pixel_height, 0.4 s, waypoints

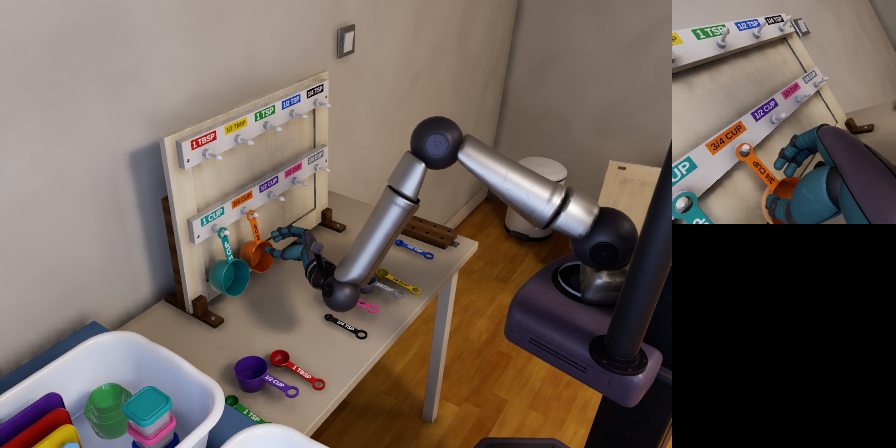R -133 736 1109, -90 21 39, 34 -23 91, 27, tips 15 26 124, 24 68 125, 6 67 125, -10 40 66, -21 39 60. Base. Camera 904, 1 52 85, 100 -1 0

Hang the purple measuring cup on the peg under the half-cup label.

R276253169529453479501t500499500i500500500m500500500r500500500l500500500 B500500500
